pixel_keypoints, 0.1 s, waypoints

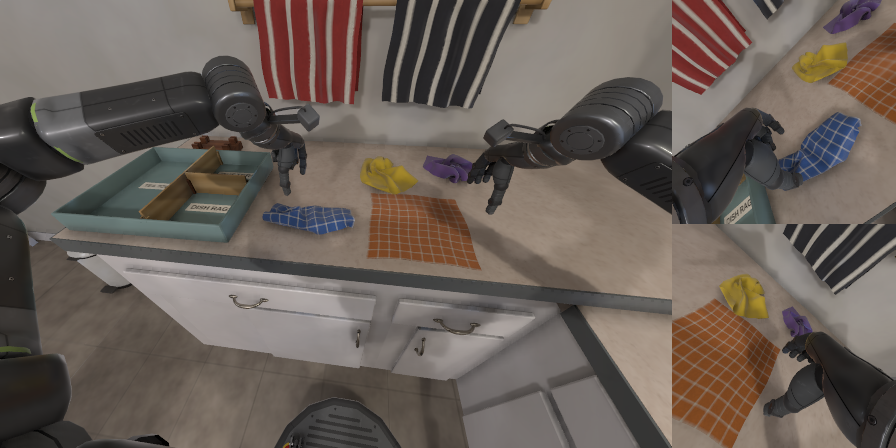R 318 -69 487, 1 68 73, 7 -73 68, 85, tips 15 -3 125, 22 96 126, 4 97 126, -13 97 122, -27 97 106. L -94 -104 515, 1 72 69, -29 67 -69, 47, tips 15 -4 125, 15 -89 126, 7 -43 74, -10 -40 66, -22 -39 59. Base. Head 8 42. Camera 429, -1 -72 -69

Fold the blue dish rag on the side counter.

R675372500652474505637431496t500500500i500500500m500500500r500500500l500500500 L430348514435439515445418507t500500500i500500500m500500500l500500500 B500500500 E502500
